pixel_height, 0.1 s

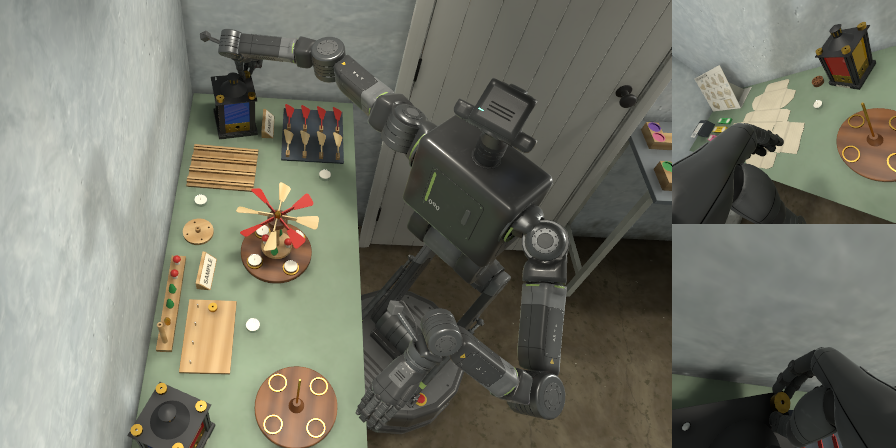R -161 1346 1533, 0 100 0, 41 0 91, 20, tips 13 29 124, 25 63 126, 7 64 126, -10 41 57, -22 41 52. L 222 1234 434, 0 100 0, 74 0 67, 96, tips 15 12 123, 21 -106 124, 4 -106 125, -13 -107 122, -28 -104 102. Base. Camera 1521, 8 81 57, 99 -10 0

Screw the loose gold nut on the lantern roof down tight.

R245072176500476500503t501498500i500502500m500502500r500500500l501500500 L380395286 B500500500
